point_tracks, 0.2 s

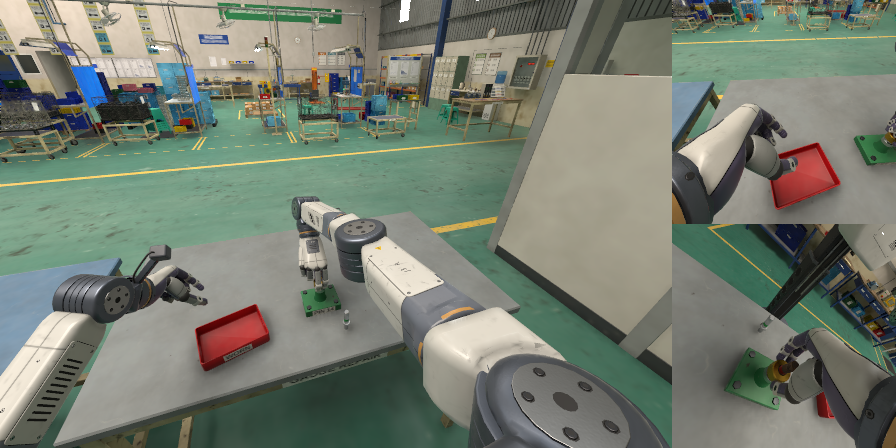R -50 171 779, -1 86 51, 23 49 -84, 30, tips 15 22 125, 24 68 125, 5 67 125, -10 43 56, -22 42 51. L -319 163 611, 49 55 68, 52 44 -73, 21, tips 15 -22 124, 15 -72 126, 6 -43 74, -10 -40 67, -21 -39 60. Base. Camera 644, 0 -86 -52
0: (317.2, 247.6, 0.718)
1: (316.9, 274.7, 0.800)
2: (319.9, 286.1, 0.758)
3: (0.015, 0.022, 0.125)
4: (0.024, 0.068, 0.125)
5: (0.005, 0.067, 0.125)
6: (-0.010, 0.043, 0.056)
7: (-0.022, 0.042, 0.051)
10: (149.4, 271.0, 0.529)
11: (200.4, 298.2, 0.596)
12: (197.9, 287.0, 0.626)
13: (0.015, -0.022, 0.124)
14: (0.015, -0.072, 0.126)
15: (0.006, -0.043, 0.074)
16: (-0.010, -0.040, 0.067)
17: (-0.021, -0.039, 0.060)
base: (0.000, 0.000, 0.000)

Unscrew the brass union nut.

0: (317.0, 247.8, 0.718)
1: (319.6, 273.6, 0.805)
2: (317.5, 287.2, 0.755)
3: (0.015, 0.018, 0.124)
4: (0.024, 0.073, 0.125)
5: (0.005, 0.072, 0.125)
7: (-0.021, 0.042, 0.051)
10: (149.3, 271.1, 0.529)
11: (200.3, 298.3, 0.596)
12: (197.8, 287.1, 0.626)
13: (0.015, -0.021, 0.124)
15: (0.006, -0.043, 0.075)
